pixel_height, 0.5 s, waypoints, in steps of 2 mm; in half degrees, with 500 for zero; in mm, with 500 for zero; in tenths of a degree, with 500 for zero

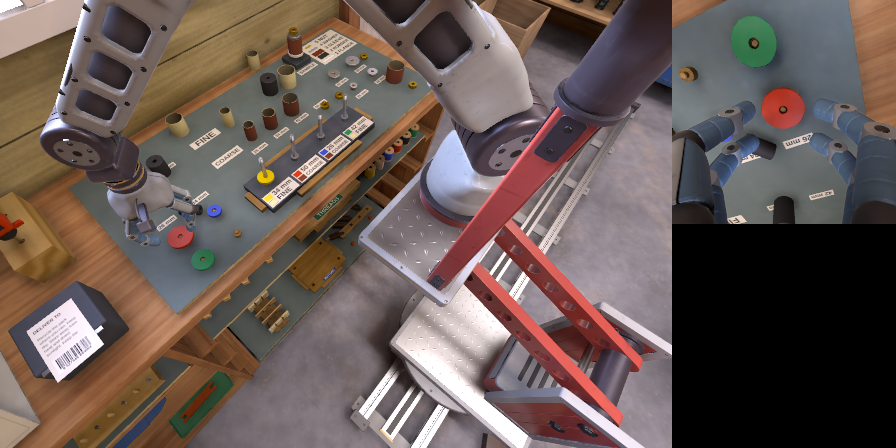R -328 551 307, -1 100 -1, -88 -1 -47, 51, tips 18 -33 147, 18 34 146, -18 33 146, -18 -34 146. Base. Camera 1444, 1 87 49, 100 -1 0

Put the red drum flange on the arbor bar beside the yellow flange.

R178234426t500500500i500500500m500500500r500500500 B500500500
